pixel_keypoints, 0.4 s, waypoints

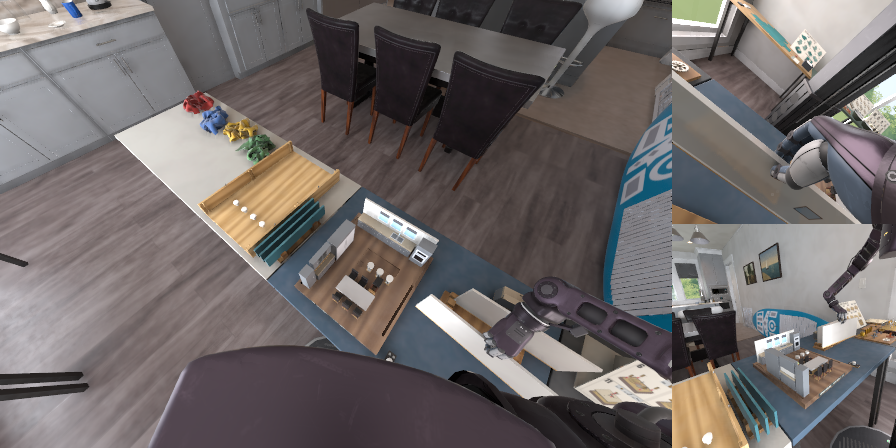R 399 309 569, -3 55 83, -71 57 -41, 4, tips 12 31 104, 20 47 105, 6 47 105, -9 36 47, -18 35 43. Base. Head 10 58. Camera 836, 0 -53 -85

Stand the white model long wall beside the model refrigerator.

R697657435660665444657672449t501514495i499495498m499492496r500500500l500499500 B500500500 E499500
